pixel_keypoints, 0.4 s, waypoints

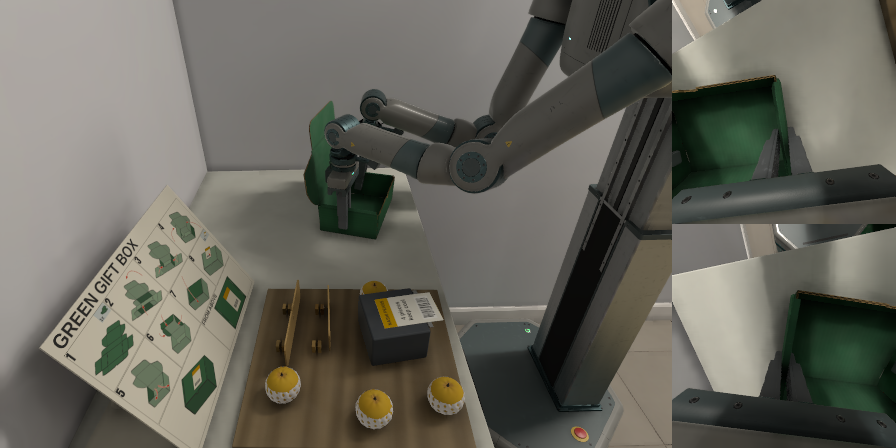R 73 -125 1343, -12 80 59, -30 54 -79, 9. L 23 -6 1168, 2 83 56, -30 54 -78, 15. Base. Camera 689, -1 -83 -56

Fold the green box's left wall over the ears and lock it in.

R528391503523439500521444505 L507441501506502505508494497 B500500500
